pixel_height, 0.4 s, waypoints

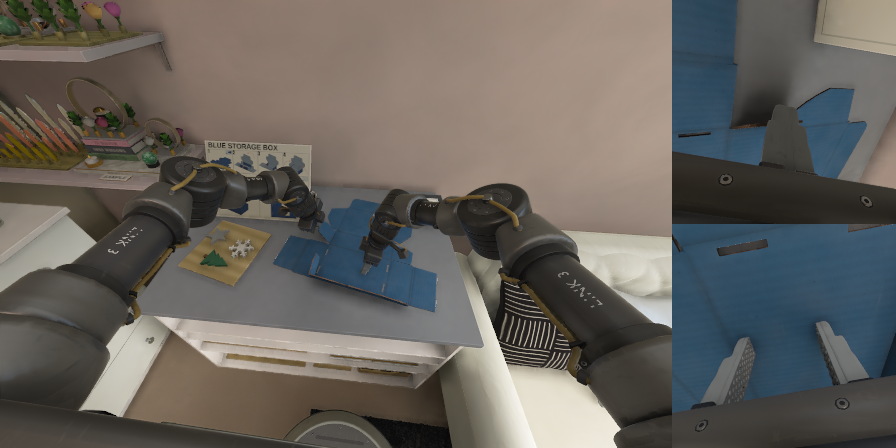R 102 677 482, -20 98 6, -26 0 -97, 58. L -69 623 619, 16 88 44, 27 -47 84, 0. Base. Head 6 45. Camera 693, 0 71 70, 100 0 0

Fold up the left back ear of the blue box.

R364265002500500499502 L309228026494500482501 B500500499
